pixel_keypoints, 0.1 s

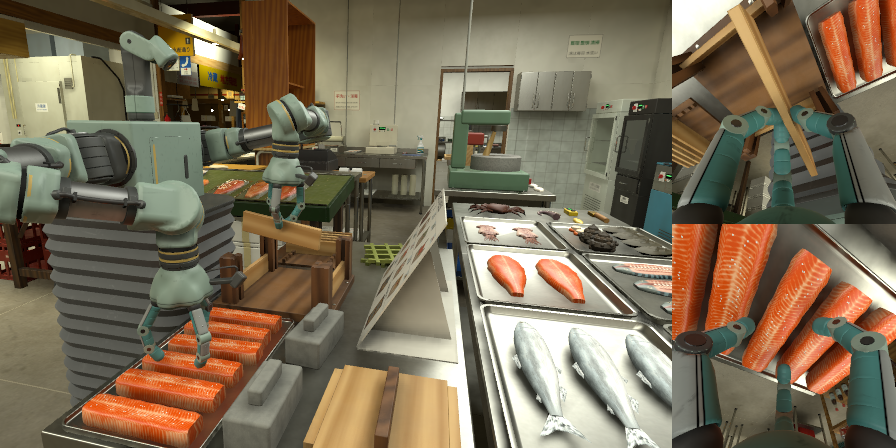R -250 209 680, -1 97 24, -24 23 -94, 70, tips 0 -44 147, 37 21 147, -37 21 147. L -126 -6 938, -9 96 27, -24 24 -94, 4, tips 0 15 146, 8 -4 145, -4 -5 143. Base. Camera 427, 1 -97 -24

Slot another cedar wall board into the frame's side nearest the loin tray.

R345584500367663503333707496t500500500i500500500m500500500 L442428453438510457441506451t499478487i494514493m511516487 B500500500
